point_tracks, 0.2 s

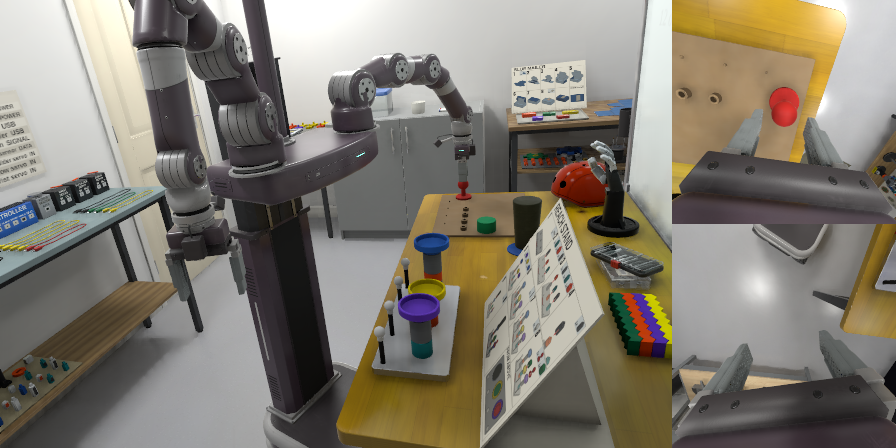R -220 116 823, 13 92 36, 99 -12 -4, 94. L 472 -179 1704, 14 92 37, 30 -39 87, 58. Base. Camera 1364, -13 -92 -37
0: (195.8, 225.9, 0.780)
1: (180.7, 291.3, 0.825)
2: (243.2, 283.9, 0.821)
10: (461.3, 142.7, 1.660)
11: (463.1, 171.5, 1.738)
12: (461.8, 177.9, 1.670)
base: (0.000, 0.000, 0.000)

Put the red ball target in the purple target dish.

0: (195.9, 225.7, 0.780)
1: (180.8, 291.2, 0.825)
2: (243.3, 283.7, 0.821)
10: (461.4, 149.4, 1.669)
11: (463.3, 177.6, 1.747)
12: (462.0, 184.3, 1.680)
